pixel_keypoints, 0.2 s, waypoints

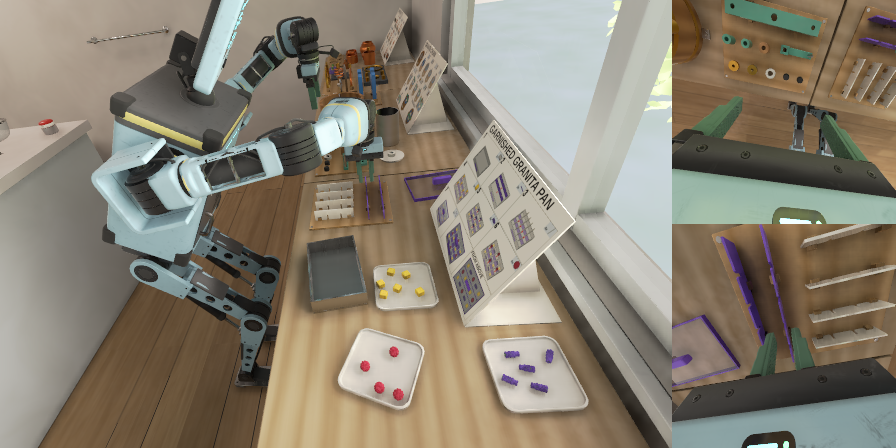R 94 -145 1123, 12 78 61, -99 9 9, 22. L -68 -426 1235, 14 78 60, -4 61 -79, 110. Base. Camera 659, -13 -79 -60

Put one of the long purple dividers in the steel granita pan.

R526379504536431504522433504 L473258500 B500500500
